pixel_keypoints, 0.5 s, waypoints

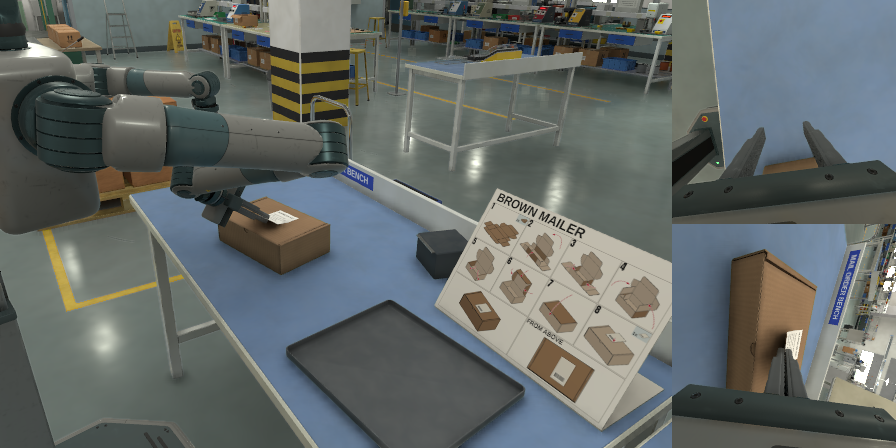R -193 -18 1358, 54 32 78, 44 -90 6, 2. L -376 -159 1570, -1 90 43, 73 -28 62, 70. Base. Camera 684, 1 -90 -43

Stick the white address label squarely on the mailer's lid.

R395464501423497500429481500 L373363500 B500499500
